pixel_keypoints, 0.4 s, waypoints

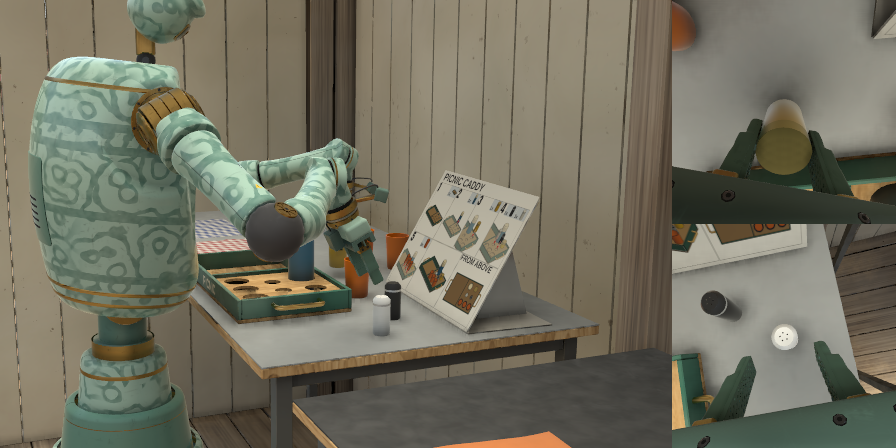R 62 94 1802, 39 85 34, 39 18 -90, 61. L 5 46 2285, -2 98 19, 3 19 -98, 44. Base. Camera 556, 0 -98 -19

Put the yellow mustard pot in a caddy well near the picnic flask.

R507492500 L505426487504504489505498485 B500500500
